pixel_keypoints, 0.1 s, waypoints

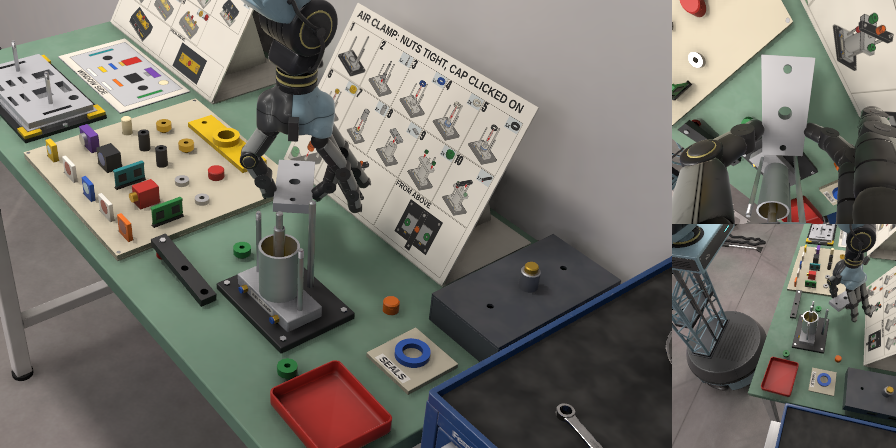R -64 -57 1544, -5 80 59, 100 5 1, 51, tips 0 -38 175, 30 106 172, 0 36 177, -30 94 176. Base. Camera 981, 4 -80 -60

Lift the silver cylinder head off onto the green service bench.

R458376522439472522475475521t500536487i500502499m500447475r500500500 B500500500
